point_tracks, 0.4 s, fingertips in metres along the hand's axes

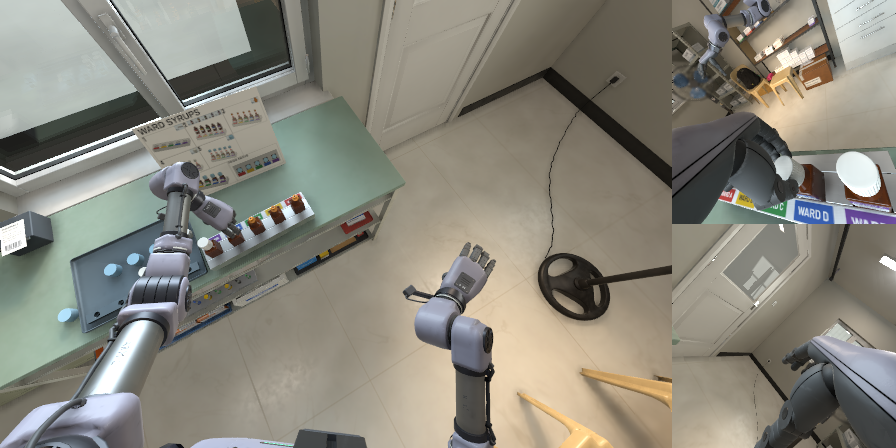R 325 111 677, 42 0 91, 49 -84 -23, 96, tips 15 -12 123, 26 105 124, 5 106 125, -16 106 122, -40 102 103. L -354 22 834, 0 36 93, -88 -43 17, 26, tips 14 -26 124, 22 -67 125, 5 -67 126, -12 -43 56, -28 -40 51. Base. Camera 916, 0 -36 -93
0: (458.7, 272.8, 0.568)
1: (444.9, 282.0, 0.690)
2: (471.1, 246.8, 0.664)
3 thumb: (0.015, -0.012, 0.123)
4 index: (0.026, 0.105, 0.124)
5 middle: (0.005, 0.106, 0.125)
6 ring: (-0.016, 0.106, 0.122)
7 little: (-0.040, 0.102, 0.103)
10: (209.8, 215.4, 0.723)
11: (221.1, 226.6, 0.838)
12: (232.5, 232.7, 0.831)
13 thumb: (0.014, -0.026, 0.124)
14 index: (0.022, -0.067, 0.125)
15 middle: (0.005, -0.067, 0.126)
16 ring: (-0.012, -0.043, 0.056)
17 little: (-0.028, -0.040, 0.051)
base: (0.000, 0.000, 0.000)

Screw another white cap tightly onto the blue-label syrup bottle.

0: (458.7, 272.8, 0.568)
1: (444.9, 282.1, 0.690)
2: (471.1, 246.8, 0.664)
10: (210.0, 215.5, 0.723)
11: (220.2, 227.6, 0.838)
12: (233.5, 231.8, 0.833)
13 thumb: (0.014, -0.025, 0.124)
14 index: (0.022, -0.068, 0.125)
15 middle: (0.005, -0.068, 0.126)
17 little: (-0.028, -0.041, 0.051)
